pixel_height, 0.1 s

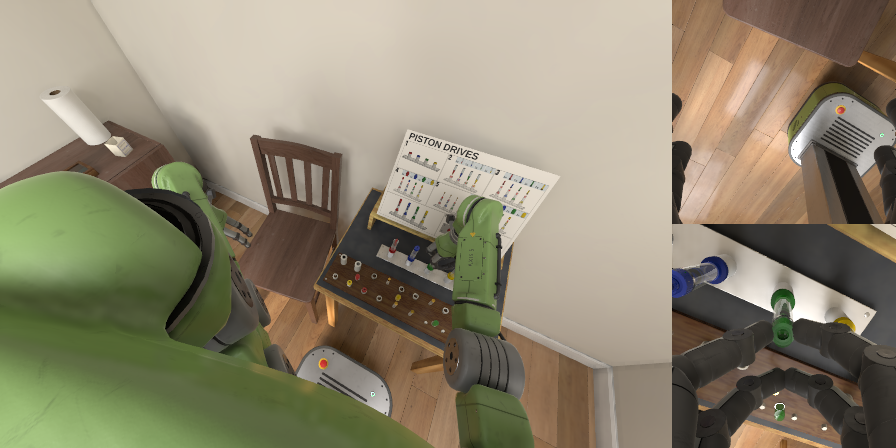R 326 706 323, 0 100 0, 100 0 -3, 9, tips 18 -13 146, 18 12 146, -18 5 145, -18 -5 145. L -339 642 365, 0 100 0, 100 0 4, 126, tips 18 74 147, 18 -74 147, -18 -74 147, -18 74 147. Base. Camera 827, 0 84 55, 100 0 0

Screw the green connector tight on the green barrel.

R437260122501546500491t500517492i500475487m500479488r500522487 L222239185 B500500500
